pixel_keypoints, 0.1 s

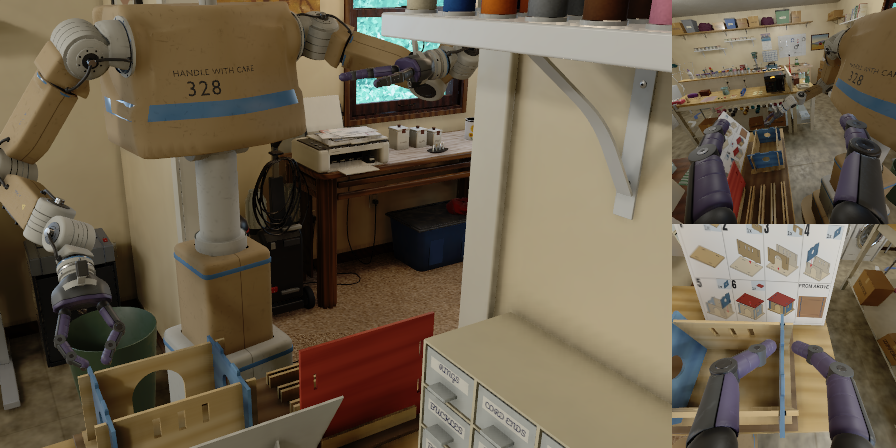R -383 212 1032, 36 81 -47, -89 14 -44, 17, tips 0 -17 146, 0 17 147. L 51 -277 1248, -90 26 -34, -41 -27 87, 126, tips 0 75 146, 0 -74 147. Base. Camera 777, 0 -94 -35

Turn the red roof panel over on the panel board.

R246601500273694501245703499i500500500 L579267500509279500543288500 B500500502
